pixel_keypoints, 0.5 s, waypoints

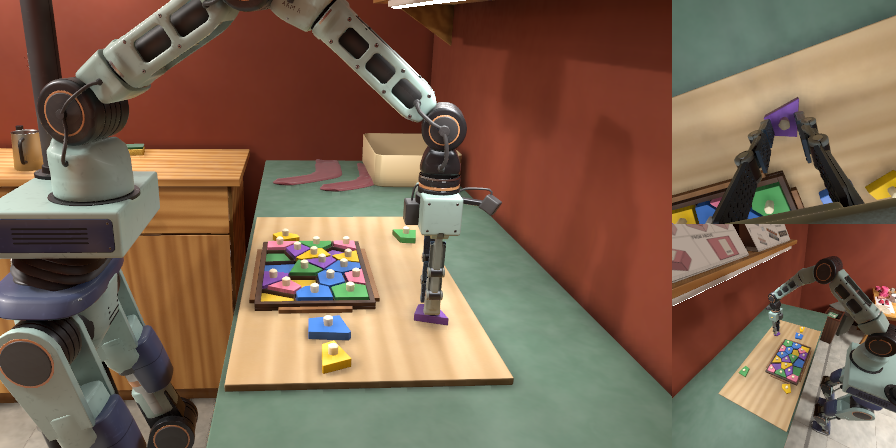R 156 119 971, -2 94 33, 0 33 -94, 32. Base. Camera 477, 2 -95 -32

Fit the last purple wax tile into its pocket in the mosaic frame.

R598502500591598489594610511 B500500500
